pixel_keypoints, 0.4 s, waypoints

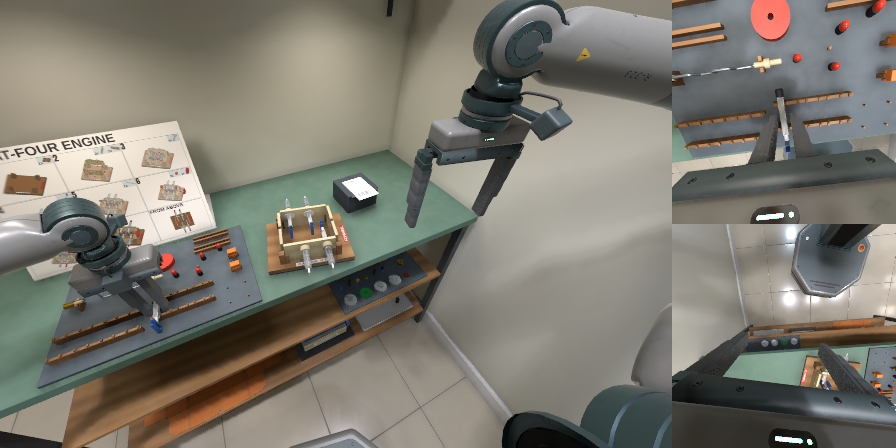R 201 -20 463, 0 73 68, -97 15 -17, 128. L -415 190 582, 0 73 68, 90 -30 32, 23. Base. Head -13 43. Camera 575, 0 -73 -68

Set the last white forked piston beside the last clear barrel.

R633392501644474501571491501 L291577502330617502309628502 B500500500
